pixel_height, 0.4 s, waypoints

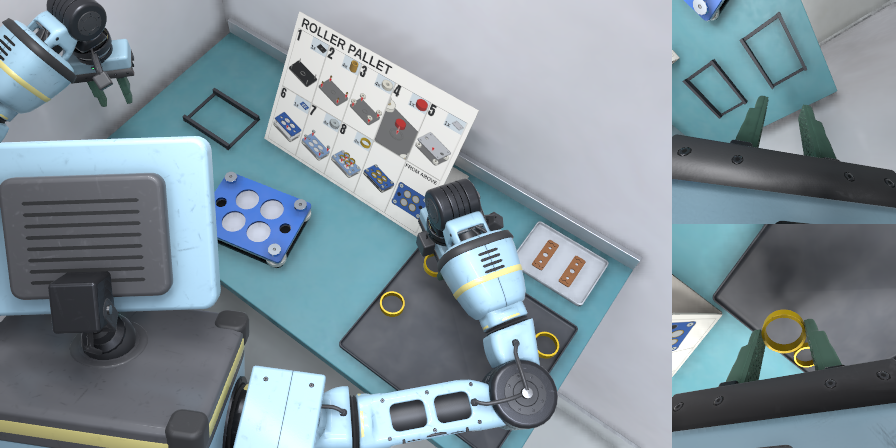R 170 1139 569, -1 100 1, 34 1 -94, 46. L -431 979 839, 0 100 0, -99 0 -16, 36. Base. Camera 1231, -2 87 50, 100 2 0

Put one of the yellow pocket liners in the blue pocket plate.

R363231092500499500491 L114096251 B500500500
